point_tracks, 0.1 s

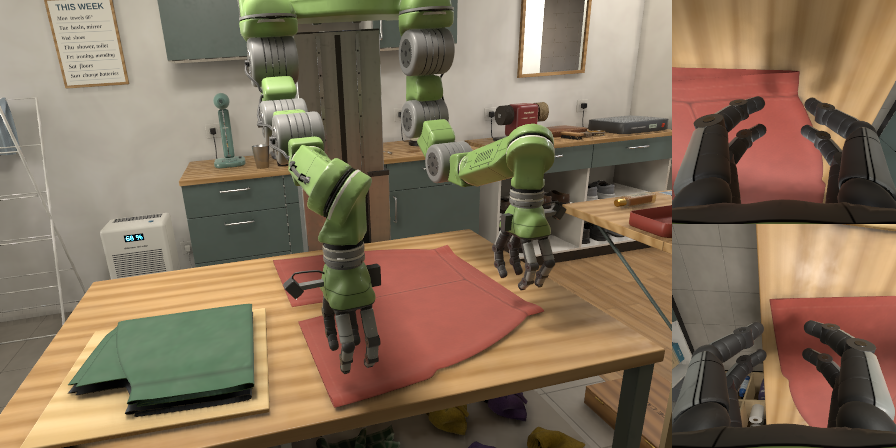R 23 196 696, 7 95 31, -28 -28 92, 44, tips 18 -30 146, 18 30 146, -18 30 146, -18 -30 146. L 371 103 903, 6 95 31, 28 29 -92, 44, tips 18 30 146, 18 -29 147, -18 -29 147, -18 29 147. Base. Camera 488, -7 -95 -31
0: (344.8, 279.0, 0.659)
1: (356.4, 361.1, 0.667)
2: (343.5, 338.7, 0.726)
3: (0.018, -0.030, 0.146)
4: (0.018, 0.030, 0.146)
5: (-0.018, 0.030, 0.146)
6: (-0.018, -0.030, 0.146)
10: (523.9, 217.6, 0.866)
11: (530.4, 280.9, 0.874)
12: (509.6, 268.5, 0.933)
13: (0.018, 0.030, 0.146)
14: (0.018, -0.029, 0.147)
15: (-0.018, -0.029, 0.147)
16: (-0.018, 0.029, 0.147)
base: (0.000, 0.000, 0.000)

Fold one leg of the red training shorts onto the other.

0: (344.9, 284.7, 0.662)
1: (356.5, 366.3, 0.670)
2: (343.6, 343.7, 0.729)
10: (523.2, 222.4, 0.870)
11: (529.7, 285.4, 0.878)
12: (509.0, 272.7, 0.937)
13: (0.018, 0.030, 0.147)
14: (0.018, -0.030, 0.147)
15: (-0.018, -0.030, 0.147)
16: (-0.018, 0.030, 0.147)
